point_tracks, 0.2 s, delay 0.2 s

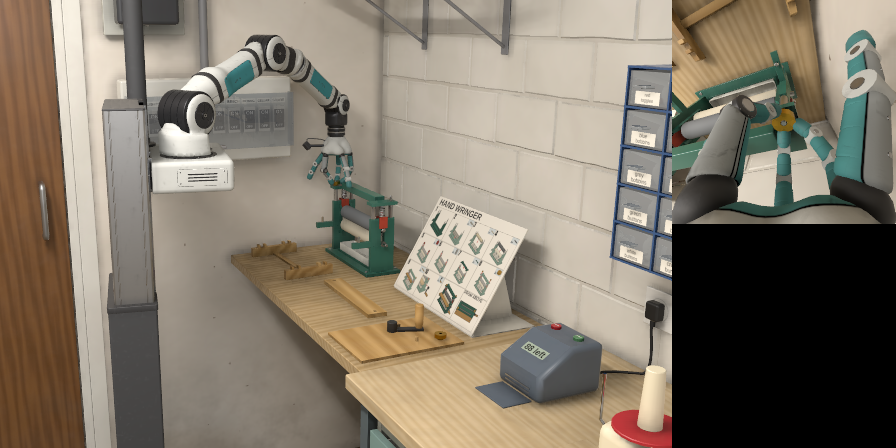R 0 -146 2640, -1 97 25, 73 -16 66, 23, tips 0 -19 145, 96 -32 142, 12 15 146, -12 16 146, -96 -31 141. Base. Camera 1598, 1 -97 -25
0: (335.2, 143.6, 2.610)
1: (330.2, 180.1, 2.626)
2: (339.6, 178.4, 2.654)
3: (0.000, -0.019, 0.145)
4: (0.096, -0.032, 0.142)
5: (0.012, 0.015, 0.146)
6: (-0.012, 0.016, 0.146)
7: (-0.096, -0.031, 0.141)
base: (0.000, 0.000, 0.000)

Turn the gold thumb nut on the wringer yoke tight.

0: (335.3, 143.2, 2.610)
1: (329.5, 179.6, 2.627)
2: (340.6, 178.2, 2.652)
3: (0.000, -0.020, 0.146)
4: (0.099, -0.033, 0.140)
5: (0.013, 0.016, 0.146)
6: (-0.012, 0.017, 0.146)
7: (-0.099, -0.032, 0.139)
